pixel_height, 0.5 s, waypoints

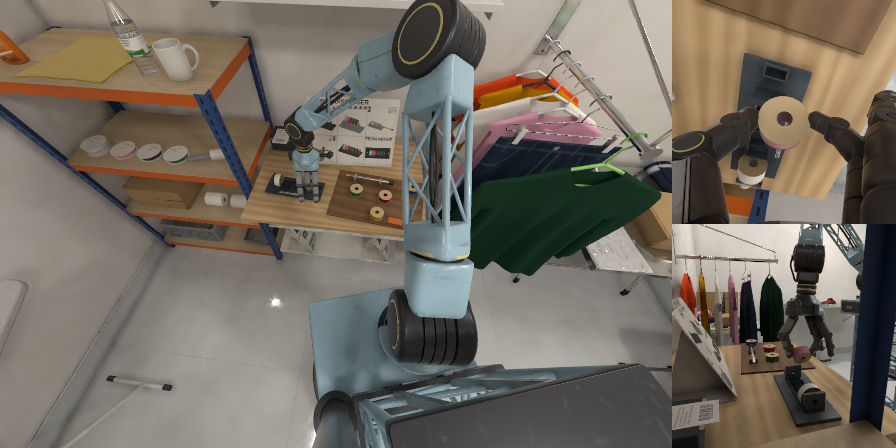R -111 739 702, 1 100 7, 0 7 -100, 51, tips 0 -38 175, 30 103 173, 0 36 178, -30 96 175. Base. Camera 846, 0 84 54, 100 0 0

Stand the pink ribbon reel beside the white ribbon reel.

R288170117504508562485t500519495i500505497m500469490r500499500 B500500500
